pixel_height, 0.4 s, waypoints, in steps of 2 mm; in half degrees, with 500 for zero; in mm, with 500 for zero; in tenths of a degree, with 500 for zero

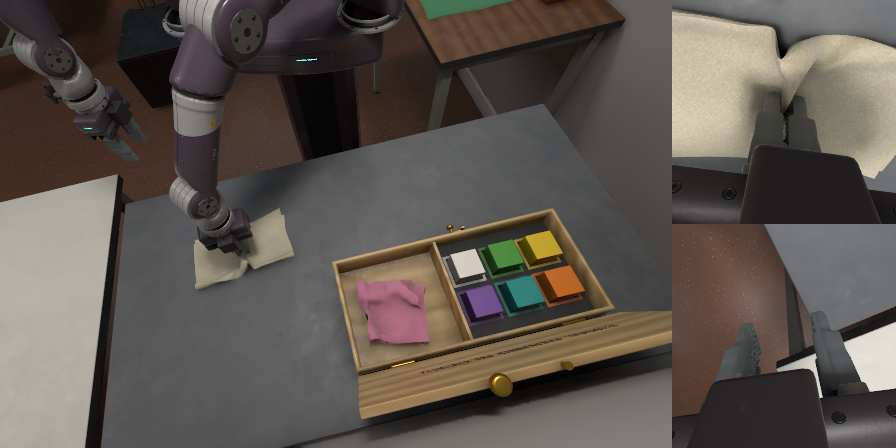R -500 524 490, 0 100 0, -8 0 -100, 44. L -289 681 307, 0 100 0, -95 0 -31, 8. Base. Camera 1475, -9 88 46, 99 10 0

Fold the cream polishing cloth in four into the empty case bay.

R133145476500500500500 L241246398500500500498 B500500500
